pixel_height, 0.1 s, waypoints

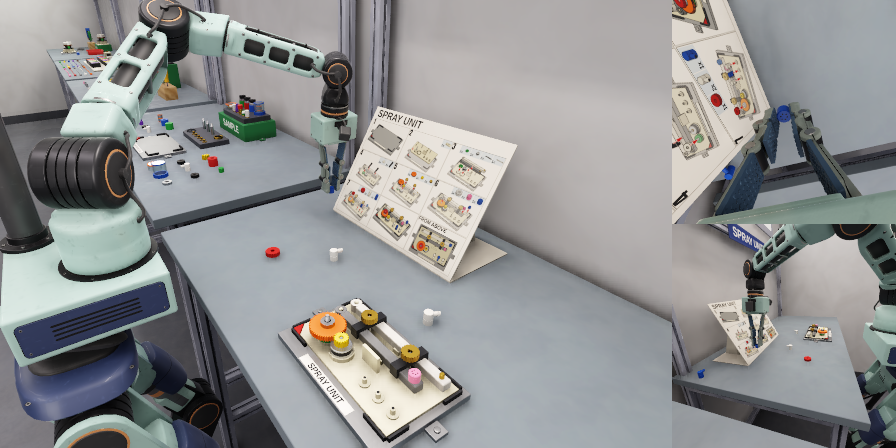R -18 420 1015, -6 99 11, -84 1 -54, 17. Base. Camera 525, -1 47 88, 100 1 0

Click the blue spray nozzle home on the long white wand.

R330195103499488501483 B500500500
